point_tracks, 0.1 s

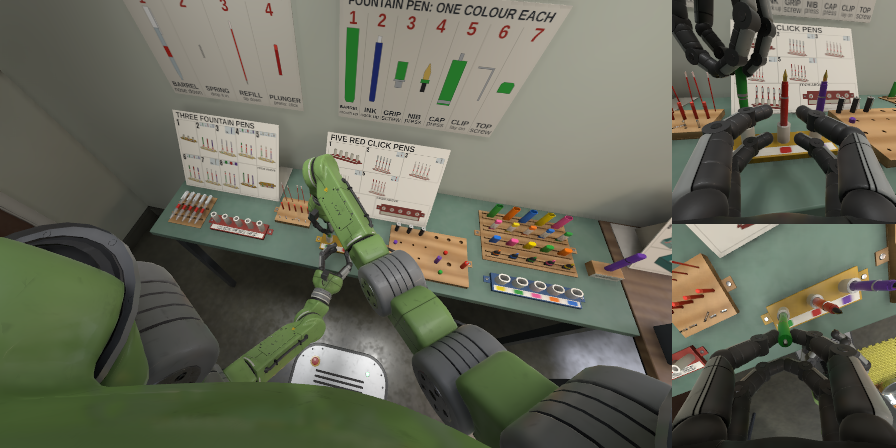R -35 6 830, 0 52 86, 82 49 -29, 7, tips 18 -11 145, 18 13 146, -18 4 143, -18 -5 143. L 14 91 851, 36 -79 50, 93 31 -19, 25, tips 18 20 147, 18 -21 146, -18 -20 146, -18 21 147. Base. Camera 838, 0 -52 -86
0: (322.9, 203.4, 0.727)
1: (321.1, 222.7, 0.834)
2: (327.9, 226.8, 0.826)
3: (0.018, -0.011, 0.145)
4: (0.018, 0.013, 0.146)
5: (-0.018, 0.004, 0.143)
6: (-0.018, -0.005, 0.143)
10: (325.7, 282.4, 0.791)
11: (345.4, 252.3, 0.847)
12: (332.9, 247.9, 0.855)
13: (0.018, 0.020, 0.147)
14: (0.018, -0.021, 0.146)
15: (-0.018, -0.020, 0.146)
16: (-0.018, 0.021, 0.147)
base: (0.000, 0.000, 0.000)

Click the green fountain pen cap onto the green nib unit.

0: (323.1, 205.2, 0.734)
1: (322.2, 224.7, 0.840)
2: (327.1, 227.7, 0.834)
3: (0.018, 0.021, 0.124)
4: (0.018, -0.033, 0.112)
5: (-0.018, -0.032, 0.114)
6: (-0.018, 0.031, 0.114)
10: (325.7, 282.5, 0.791)
11: (345.4, 252.3, 0.847)
12: (333.0, 247.9, 0.855)
15: (-0.018, -0.020, 0.147)
16: (-0.018, 0.020, 0.147)
